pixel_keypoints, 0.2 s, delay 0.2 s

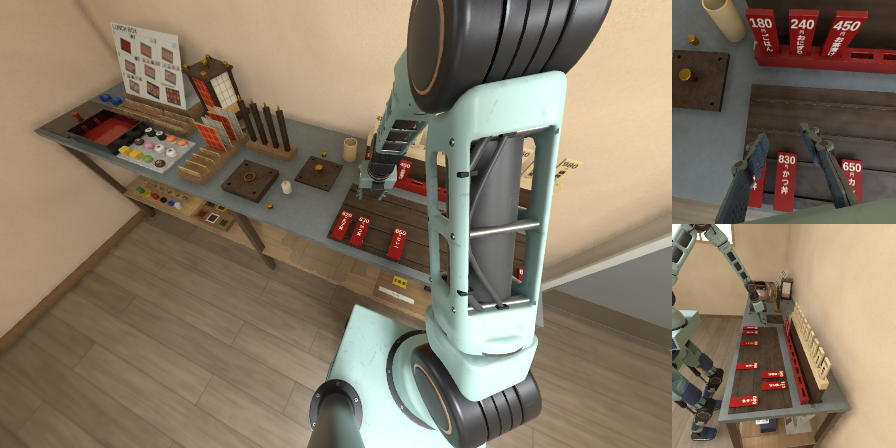R 120 -102 780, 2 24 97, 100 3 -3, 55. Base. Camera 718, 0 -53 -85

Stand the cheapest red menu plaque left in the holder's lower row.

R522436510508467496530471490 B500500500
